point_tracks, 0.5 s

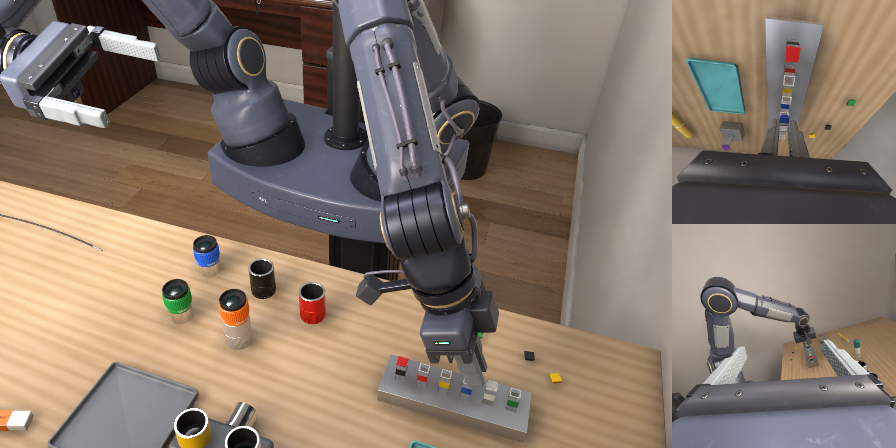R -244 -163 687, 95 24 -18, -30 77 -57, 110. L 167 175 717, 36 79 49, 32 -60 73, 12. Camera 662, 0 -78 -63
0: (33.0, 61.5, 0.709)
1: (149.7, 47.6, 0.724)
2: (92.8, 118.9, 0.650)
10: (447.7, 295.4, 0.658)
11: (476.2, 358.6, 0.729)
12: (472.2, 379.3, 0.705)

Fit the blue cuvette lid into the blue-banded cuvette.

0: (33.0, 61.6, 0.709)
1: (149.8, 47.7, 0.724)
2: (92.8, 118.9, 0.650)
10: (447.0, 298.3, 0.660)
11: (475.3, 362.1, 0.730)
12: (471.7, 380.7, 0.709)
